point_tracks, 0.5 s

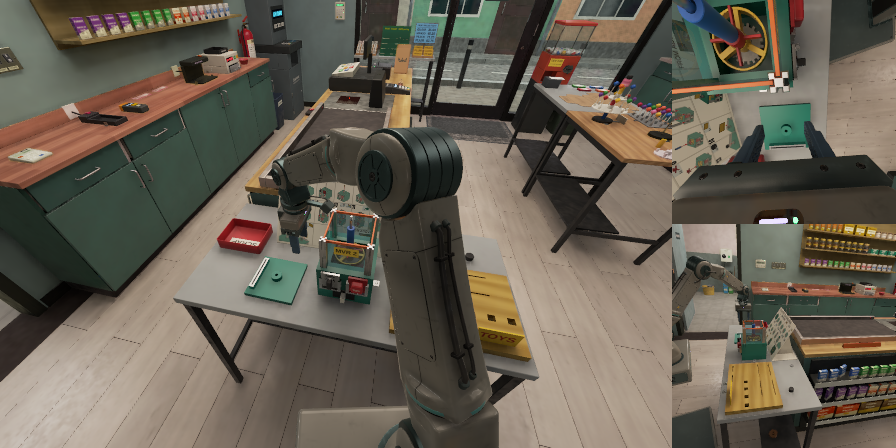R -102 47 762, 0 74 67, -22 66 -72, 56. Base. Head -1 41. Camera 734, 0 -75 -66
0: (294.5, 206.5, 0.681)
1: (303.1, 230.7, 0.789)
2: (294.5, 249.7, 0.734)
base: (0.000, 0.000, 0.000)
head: (-0.025, 0.724)

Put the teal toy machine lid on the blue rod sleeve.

0: (272.5, 228.3, 0.759)
1: (282.7, 247.8, 0.866)
2: (273.3, 266.0, 0.811)
head: (-0.028, 0.725)
